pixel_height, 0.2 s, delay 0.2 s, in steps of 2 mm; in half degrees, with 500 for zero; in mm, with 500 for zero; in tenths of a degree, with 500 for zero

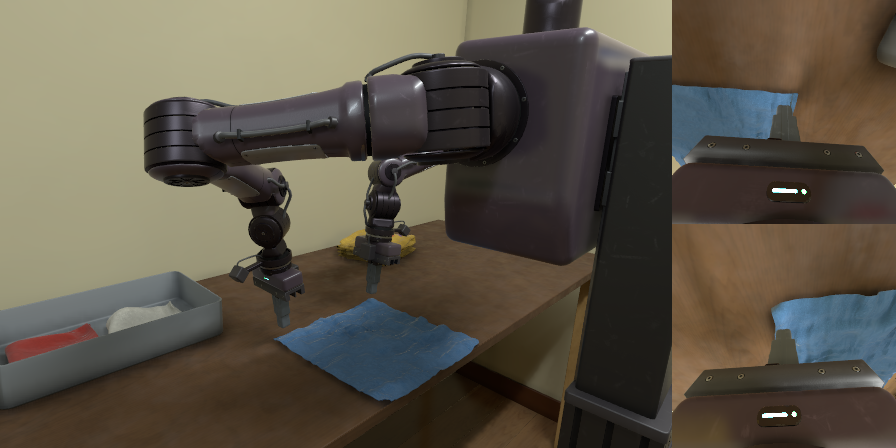R 95 415 1001, -10 99 -9, 69 0 -72, 0. L -101 418 829, 10 99 10, -69 0 73, 0. Base. Camera 1271, 0 25 97, 100 -2 0

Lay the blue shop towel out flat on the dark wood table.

R373288424504501496501 L281320424495500504500 B500500500
